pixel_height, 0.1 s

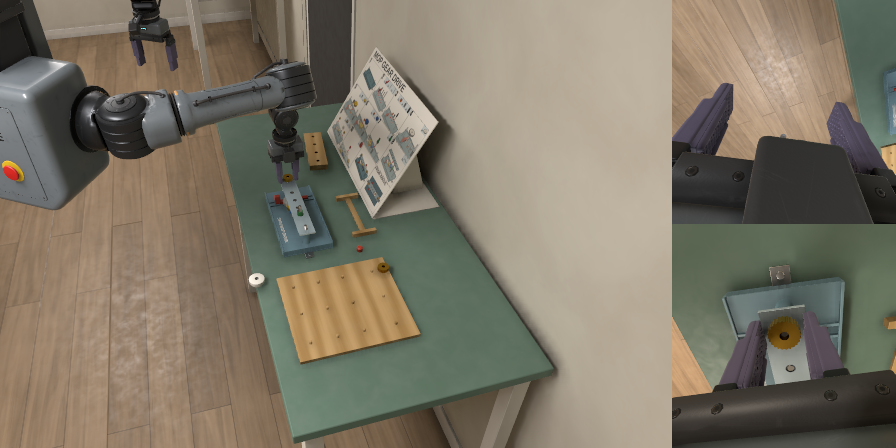R -143 980 1361, 0 100 1, 95 0 32, 37. L -505 694 1511, 0 100 0, 95 0 -31, 94. Base. Camera 1067, 0 65 76, 100 0 0

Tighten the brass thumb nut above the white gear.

R287175086500447500500 L156062372 B500500500
